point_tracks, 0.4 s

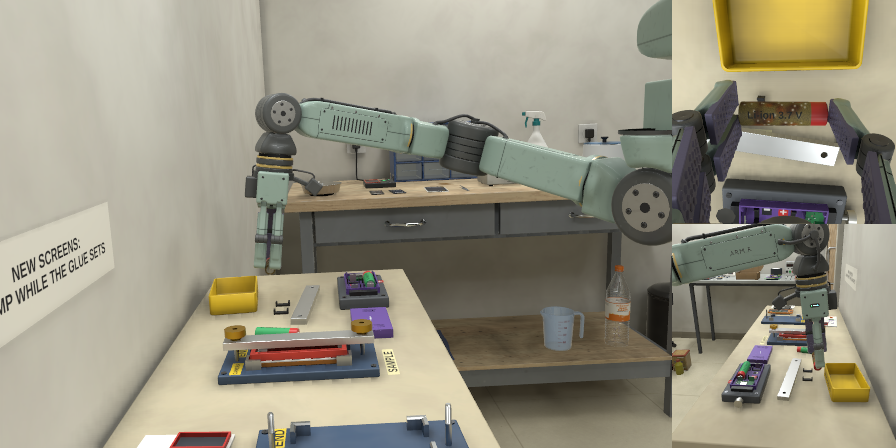R -119 54 1059, -8 99 14, -9 -15 99, 64. Base. Camera 314, -4 -98 -17
0: (272.0, 185.8, 1.042)
1: (266.7, 258.5, 1.017)
2: (267.9, 249.0, 1.100)
base: (0.000, 0.000, 0.000)

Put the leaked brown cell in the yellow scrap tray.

0: (242.4, 199.8, 1.045)
1: (231.8, 271.4, 1.026)
2: (234.0, 261.8, 1.098)
